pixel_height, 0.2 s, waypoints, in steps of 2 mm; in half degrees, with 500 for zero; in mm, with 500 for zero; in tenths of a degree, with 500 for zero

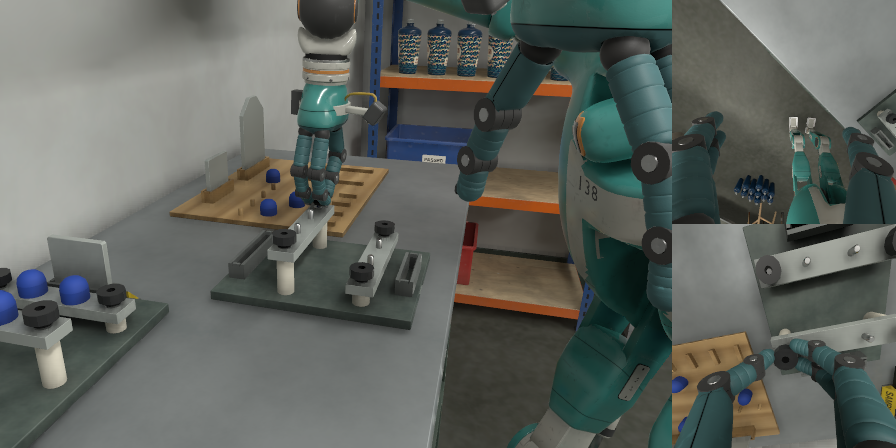R -15 235 721, -2 100 2, -41 1 -91, 17, tips 0 -18 145, 12 14 146, -12 19 146. L 122 103 280, 0 100 0, -42 0 91, 126, tips 0 75 145, 12 -74 147, -12 -74 147. Base. Camera 1180, 1 36 93, 100 -2 0

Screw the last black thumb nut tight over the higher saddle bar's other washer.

R320192472500559501486t500519492i500491497m500480492 L557218538500500500500 B500500500
